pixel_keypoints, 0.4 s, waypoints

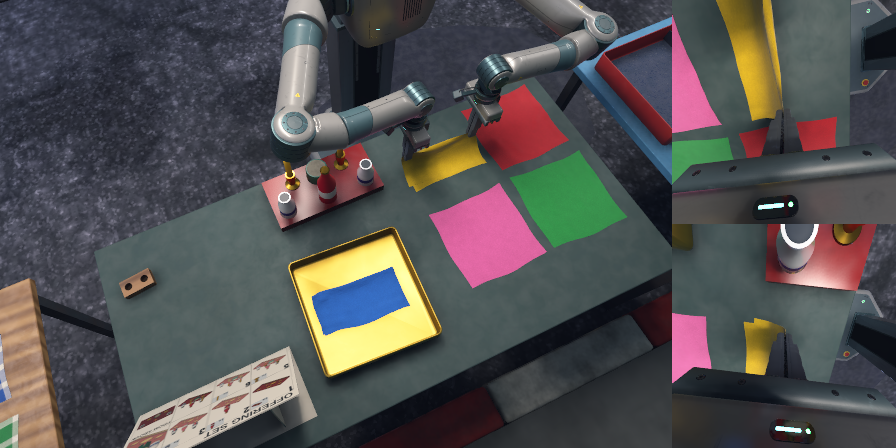R 216 -210 1392, 5 40 92, -36 -85 39, 2. L 417 -285 1414, 4 40 91, -37 -84 39, 2. Base. Camera 1274, -4 -40 -92

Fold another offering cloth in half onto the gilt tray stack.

R585360435581404439577391442 L658321437644354443649367440 B500500500
